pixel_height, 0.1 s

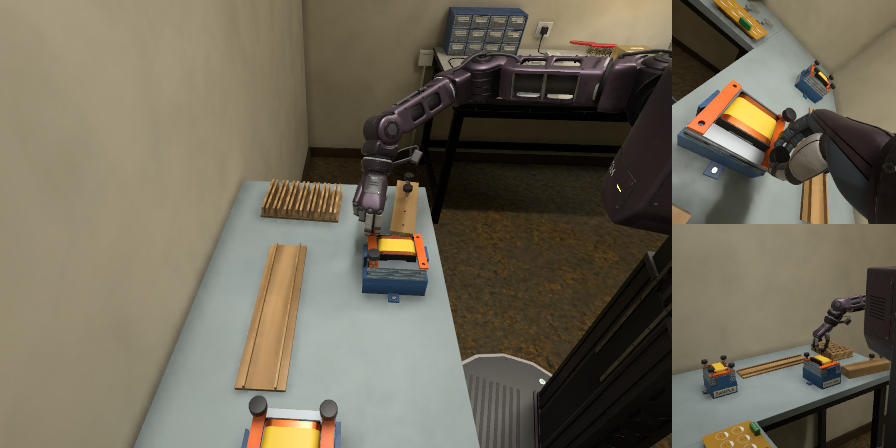R 86 543 616, -1 100 4, -23 4 -97, 18, tips 12 23 105, 20 53 105, 5 54 105, -8 36 47, -18 35 43. Base. Camera 662, 0 66 75, 100 -1 0

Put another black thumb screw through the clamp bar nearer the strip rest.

R373225118499542501485t502512497i499495499m500494498r500500500l500500500 B500500500
